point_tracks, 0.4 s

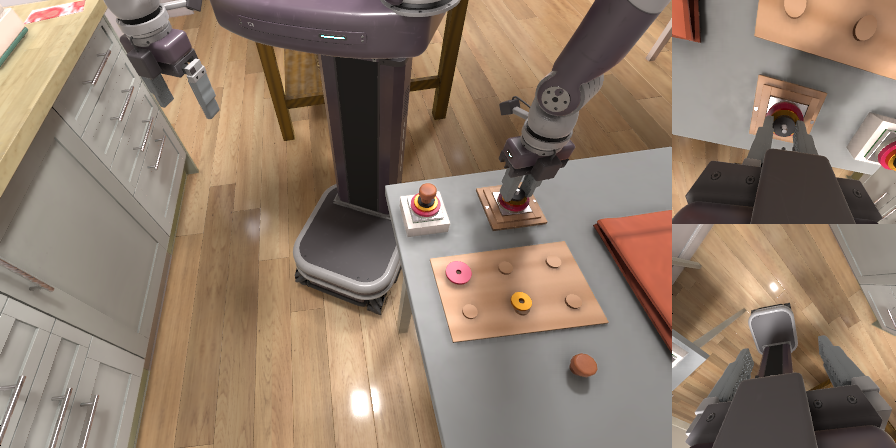R -263 -214 629, 9 56 82, -91 -29 30, 94. L 345 -65 680, 10 56 82, -98 20 -2, 30. Base. Camera 605, -10 -56 -82
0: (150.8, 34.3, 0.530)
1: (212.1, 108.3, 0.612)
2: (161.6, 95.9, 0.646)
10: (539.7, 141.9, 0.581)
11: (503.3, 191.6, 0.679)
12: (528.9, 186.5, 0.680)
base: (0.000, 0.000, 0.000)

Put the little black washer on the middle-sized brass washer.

0: (150.7, 34.2, 0.530)
1: (212.1, 108.2, 0.612)
2: (161.6, 96.0, 0.646)
10: (538.3, 144.6, 0.585)
11: (504.8, 193.1, 0.684)
12: (525.3, 189.0, 0.684)
